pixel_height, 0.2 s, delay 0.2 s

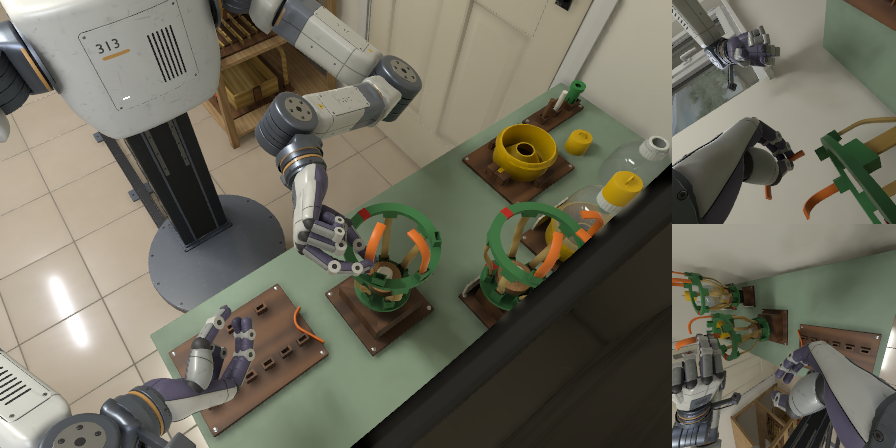R -135 575 212, 21 3 98, 49 86 -13, 17, tips 15 31 124, 24 63 125, 6 63 125, -10 40 66, -21 40 59. L 39 530 280, 85 18 -50, 52 -4 86, 0, tips 15 -42 124, 23 -54 125, 6 -54 125, -10 -42 56, -22 -42 51. Base. Camera 812, 0 85 53, 100 0 0

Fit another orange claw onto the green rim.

R231321236t500500500i500500500m500500500r500499500l500500500 L377259280494486502500t509449460i494528483m497528481r500500500l501501501 B500500500
